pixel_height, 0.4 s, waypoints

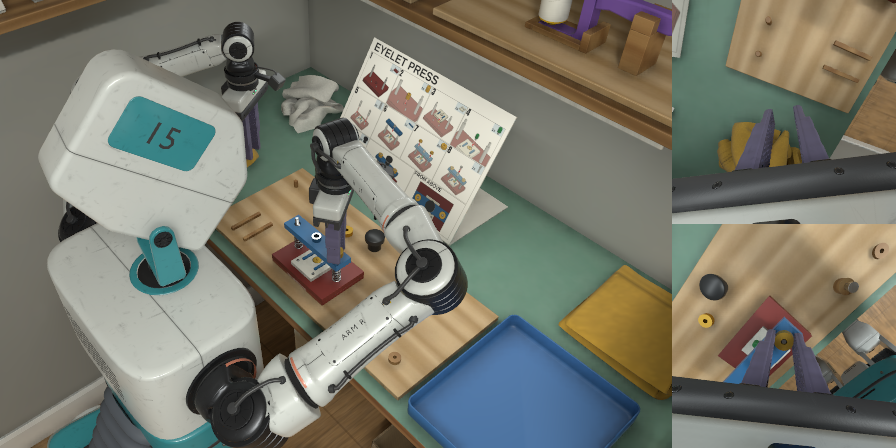R -6 913 887, 0 100 1, -26 0 -97, 25. L -194 905 1194, 0 100 0, -33 0 -94, 28. Base. Camera 1031, 0 69 72, 100 1 0

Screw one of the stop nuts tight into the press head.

R335250118499600501475 L250147126 B500500500
